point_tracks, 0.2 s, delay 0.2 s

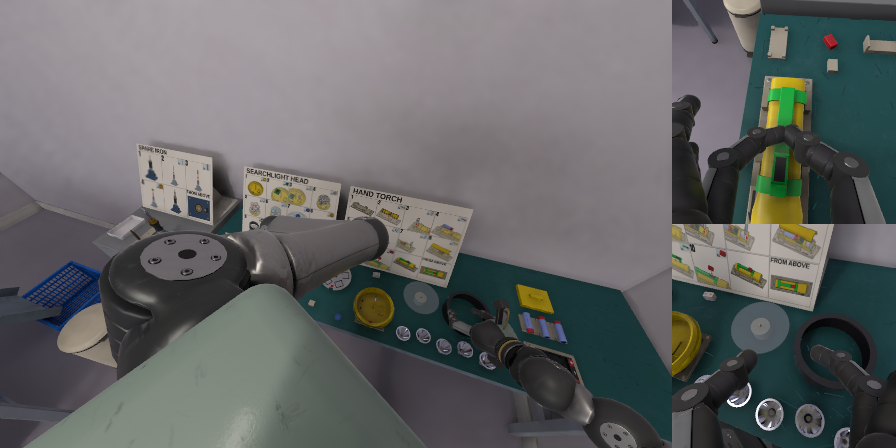R 353 246 616, -5 -12 99, 100 -4 4, 49, tips 0 -34 145, 23 103 129, 0 32 147, -23 100 131. L -385 151 819, -63 43 65, 29 -65 71, 0, tips 0 7 143, 23 -80 144, 0 -4 143, -23 -88 140. Base. Head 46 46. Camera 765, 0 -69 -72
0: (496.7, 340.1, 0.497)
1: (451.2, 313.1, 0.614)
2: (475.5, 311.7, 0.617)
3: (0.000, -0.034, 0.145)
4: (0.023, 0.103, 0.129)
5: (0.000, 0.032, 0.147)
6: (-0.023, 0.100, 0.131)
10: (241.5, 253.2, 0.741)
11: (231.4, 262.3, 0.826)
12: (228.0, 266.5, 0.812)
13: (0.000, 0.007, 0.143)
14: (0.023, -0.080, 0.144)
15: (0.000, -0.004, 0.143)
16: (-0.023, -0.088, 0.140)
base: (0.000, 0.000, 0.000)
head: (0.798, 0.805)

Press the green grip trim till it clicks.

0: (495.4, 338.6, 0.499)
1: (450.2, 312.1, 0.617)
2: (474.6, 310.7, 0.619)
4: (0.023, 0.103, 0.128)
6: (-0.023, 0.103, 0.129)
10: (239.2, 248.8, 0.734)
11: (230.3, 259.1, 0.820)
12: (226.8, 263.3, 0.806)
13: (0.000, -0.013, 0.131)
14: (0.023, -0.085, 0.141)
15: (0.000, 0.027, 0.123)
16: (-0.023, -0.089, 0.140)
base: (0.000, 0.000, -0.001)
